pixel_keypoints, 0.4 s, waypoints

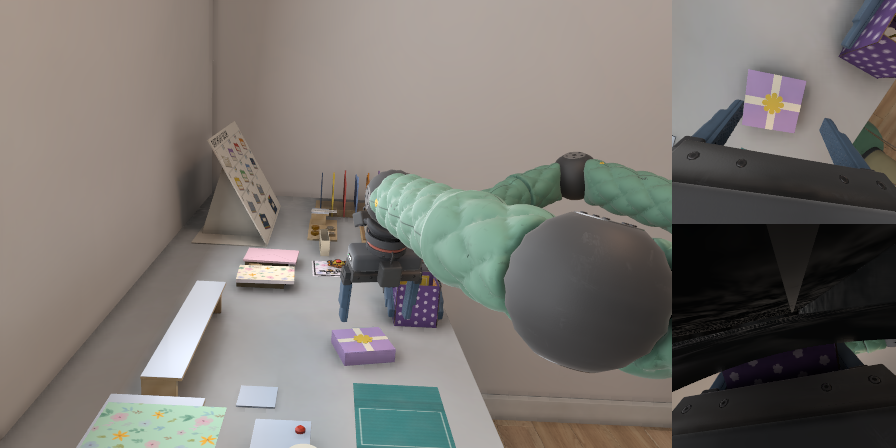R 150 163 1189, -1 55 -84, 100 5 2, 81. L 66 145 1046, -10 88 46, 97 -1 23, 98. Base. Camera 490, 6 -96 -27

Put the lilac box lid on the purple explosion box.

R572569500553625500603629500 L541545485565633491496639488 B500500500
